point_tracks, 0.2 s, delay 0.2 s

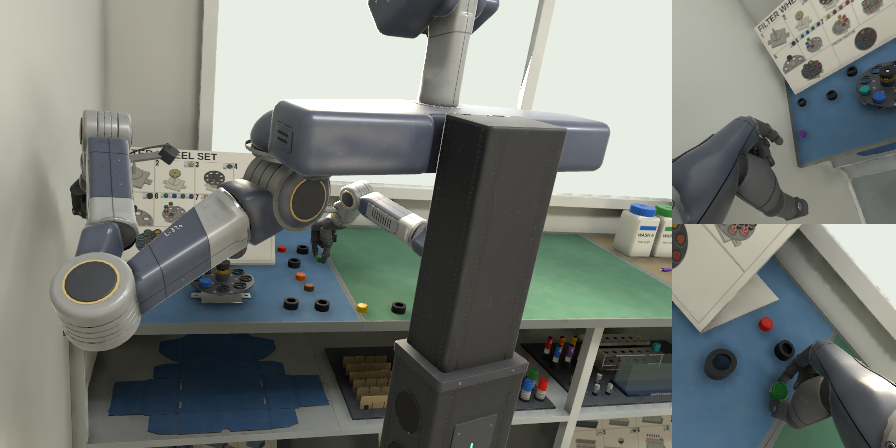R -44 87 1604, -11 94 32, -53 -33 78, 11, tips 15 28 125, 16 65 126, 6 43 74, -9 41 66, -21 39 60. L -410 19 1041, -11 94 32, 47 33 -82, 54, tips 15 1 124, 15 -94 125, 6 -43 75, -10 -40 66, -21 -39 59. Base. Camera 613, 11 -94 -32
0: (323.8, 213.5, 1.566)
1: (322.0, 256.8, 1.592)
2: (316.2, 252.5, 1.617)
3: (0.015, 0.028, 0.125)
4: (0.016, 0.065, 0.126)
5: (0.006, 0.043, 0.074)
6: (-0.009, 0.041, 0.066)
7: (-0.021, 0.039, 0.060)
10: (105.4, 168.7, 1.003)
11: (109.3, 241.2, 1.011)
12: (103.2, 226.7, 1.072)
13: (0.015, 0.001, 0.124)
14: (0.015, -0.094, 0.125)
15: (0.006, -0.043, 0.075)
16: (-0.010, -0.040, 0.066)
17: (-0.021, -0.039, 0.059)
base: (0.000, 0.000, 0.000)

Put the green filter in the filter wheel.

0: (324.3, 207.5, 1.560)
1: (321.4, 250.3, 1.591)
2: (317.7, 247.6, 1.606)
3: (0.016, 0.039, 0.121)
4: (0.017, 0.053, 0.122)
5: (0.006, 0.043, 0.071)
6: (-0.010, 0.041, 0.063)
7: (-0.020, 0.039, 0.057)
10: (105.5, 168.7, 1.004)
11: (109.4, 241.2, 1.011)
12: (103.2, 226.7, 1.072)
15: (0.006, -0.044, 0.074)
